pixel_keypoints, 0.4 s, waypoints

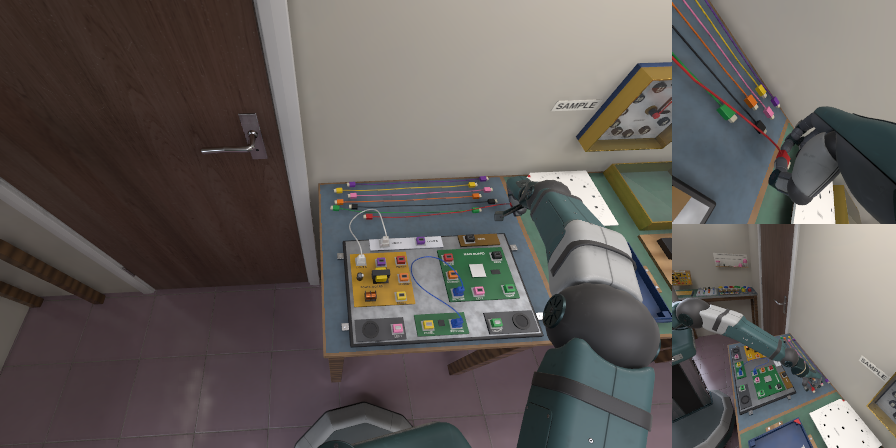R 485 -49 872, 33 48 82, 4 -87 49, 2, tips 18 34 106, 19 59 108, 7 45 63. Base. Head 77 58. Camera 742, 0 -52 -85

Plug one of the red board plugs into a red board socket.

R719418438693461460694454454t501511494i501490494m500500499 B500500500 E499500
